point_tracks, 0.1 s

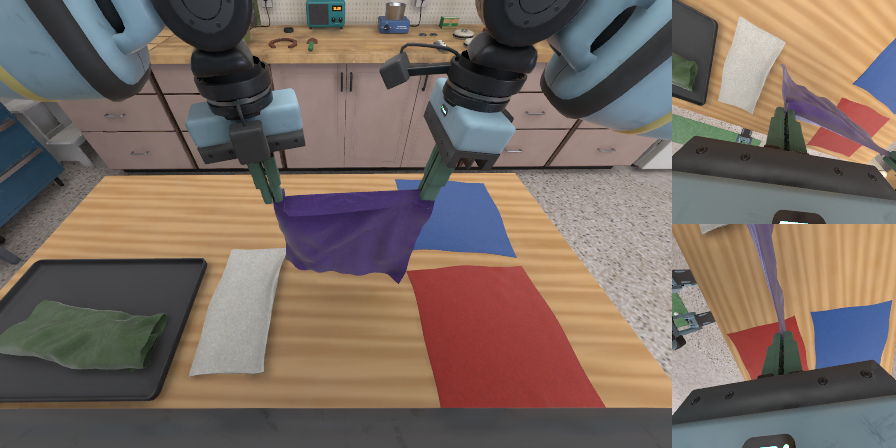R 128 -49 356, -10 66 75, 1 -75 66, 3. L -88 -44 356, 6 66 74, 97 -21 11, 3. Base. Head 0 49. Camera 1356, 0 -66 -75
0: (471.4, 98.8, 0.267)
1: (429.9, 193.0, 0.349)
2: (426.1, 182.1, 0.364)
10: (241.7, 103.2, 0.266)
11: (279.0, 189.7, 0.357)
12: (262.4, 193.0, 0.355)
base: (0.000, 0.000, 0.000)
head: (-0.001, 0.849)

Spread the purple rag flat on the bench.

0: (474.4, 97.1, 0.265)
1: (431.6, 192.7, 0.346)
2: (427.3, 180.4, 0.363)
10: (239.2, 101.8, 0.265)
11: (278.1, 187.7, 0.357)
12: (259.9, 193.3, 0.352)
